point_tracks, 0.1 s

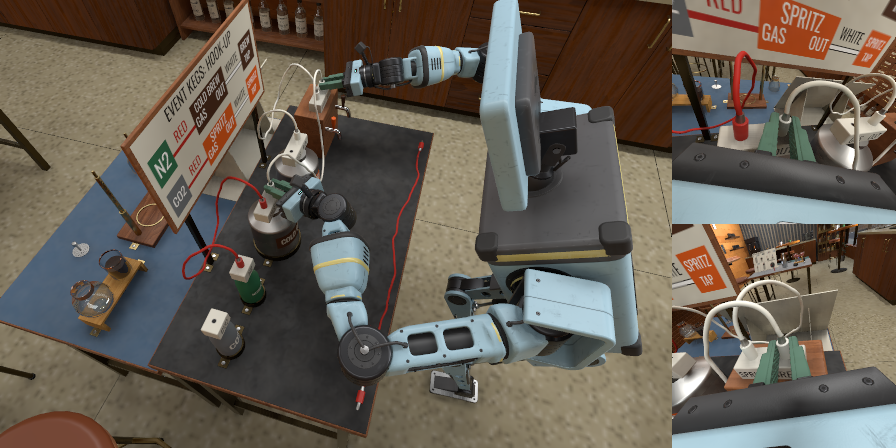R -37 -431 1228, -96 7 27, 10 -82 56, 15. L -158 -93 995, -78 -33 54, 60 -66 45, 15. Base. Camera 988, 0 -56 -83
0: (361.0, 75.9, 1.195)
1: (322.2, 86.3, 1.218)
2: (323.5, 79.1, 1.238)
10: (307.2, 200.3, 0.931)
11: (276.3, 181.3, 1.003)
12: (266.8, 190.1, 0.987)
base: (0.000, 0.000, 0.000)

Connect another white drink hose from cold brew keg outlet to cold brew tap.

0: (361.2, 75.5, 1.193)
1: (322.6, 84.2, 1.220)
2: (323.3, 80.1, 1.232)
10: (307.1, 199.6, 0.929)
11: (274.3, 182.6, 0.998)
12: (268.7, 187.7, 0.989)
